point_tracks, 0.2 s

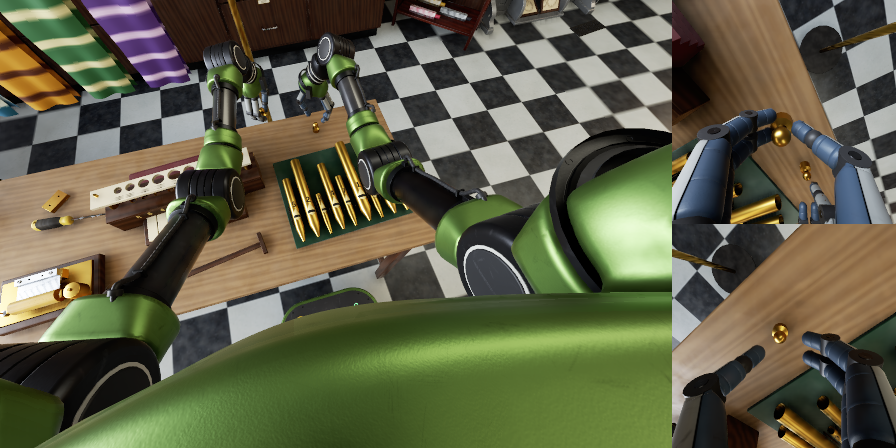R -67 -372 871, 1 38 93, 96 27 -12, 39, tips 0 -29 145, 12 27 147, -12 27 147. L -240 -366 841, 0 37 93, 29 -89 35, 16, tips 0 17 144, 12 -16 146, -12 -17 146. Base. Head -16 68. Camera 751, 0 -37 -93
0: (312.2, 82.0, 0.760)
1: (307.0, 111.4, 0.874)
2: (323.6, 115.2, 0.868)
3: (0.000, -0.029, 0.145)
4: (0.012, 0.027, 0.147)
5: (-0.012, 0.027, 0.147)
10: (250.6, 78.7, 0.730)
11: (263.8, 107.4, 0.848)
12: (259.6, 115.4, 0.835)
13: (0.000, 0.017, 0.144)
14: (0.012, -0.016, 0.146)
15: (-0.012, -0.017, 0.146)
base: (0.000, 0.000, 0.000)
head: (-0.280, 1.190)

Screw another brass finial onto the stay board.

0: (310.0, 86.2, 0.774)
1: (305.0, 114.4, 0.888)
2: (321.5, 118.3, 0.882)
4: (0.012, 0.028, 0.147)
5: (-0.012, 0.028, 0.147)
10: (250.7, 78.6, 0.730)
11: (263.1, 108.9, 0.845)
12: (260.5, 113.7, 0.838)
13: (0.000, 0.006, 0.141)
14: (0.012, -0.008, 0.143)
15: (-0.012, -0.008, 0.143)
